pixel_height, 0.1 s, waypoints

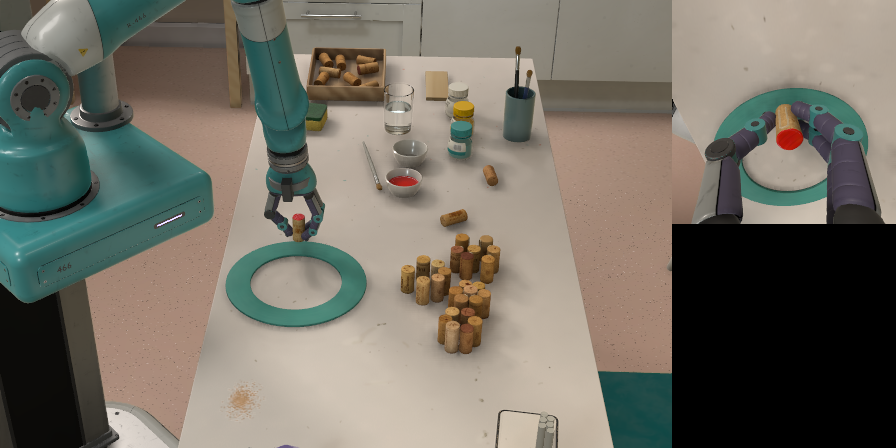R -65 961 1423, 7 99 8, 99 -6 -11, 12, tips 0 -13 122, 10 13 123, -10 13 123. Camera 1000, 0 56 83, 100 1 0

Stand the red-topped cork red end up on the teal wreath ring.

R296229038500500500488t500506498i500495498m500495499
